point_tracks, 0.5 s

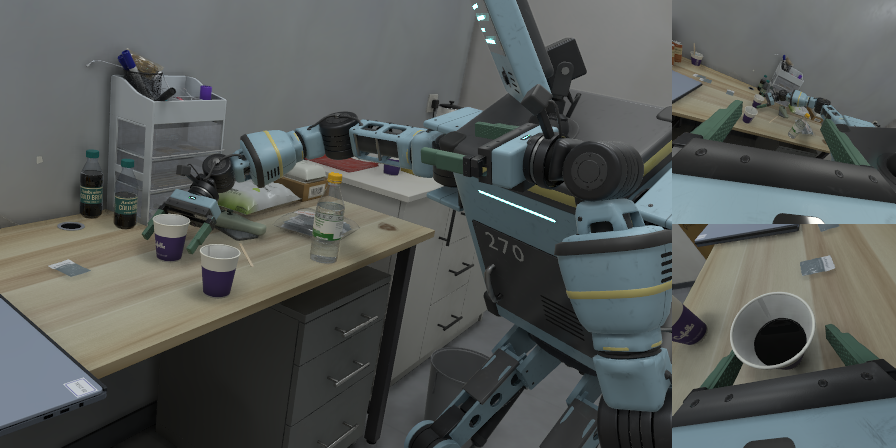R -362 35 1405, -42 74 -53, -90 -25 37, 110. L 168 -112 893, -68 -24 69, 72 -37 58, 110. Camera 547, 14 -94 -30
0: (197.9, 199.5, 1.468)
1: (192.9, 247.0, 1.381)
2: (145.0, 231.7, 1.429)
10: (534.3, 156.6, 0.809)
11: (484.6, 128.2, 0.930)
12: (426.6, 156.5, 0.855)

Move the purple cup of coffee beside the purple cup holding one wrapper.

0: (198.0, 200.2, 1.468)
1: (193.2, 247.8, 1.381)
2: (145.2, 232.5, 1.429)
10: (534.4, 156.6, 0.809)
11: (484.6, 128.1, 0.930)
12: (426.6, 156.4, 0.855)
